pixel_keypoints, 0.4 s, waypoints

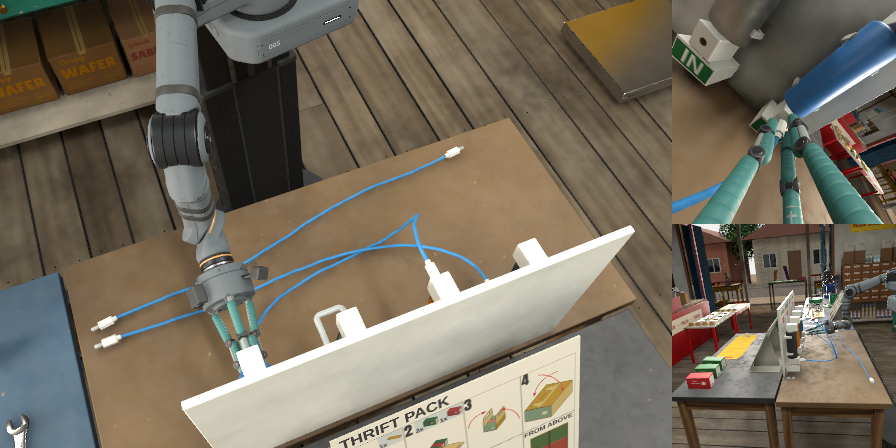R -145 268 1136, 37 89 -27, 10 -33 -94, 21. Base. Camera 1201, 1 -51 -86

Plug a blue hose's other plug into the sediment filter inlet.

R398635494420728488420728505 B500500500
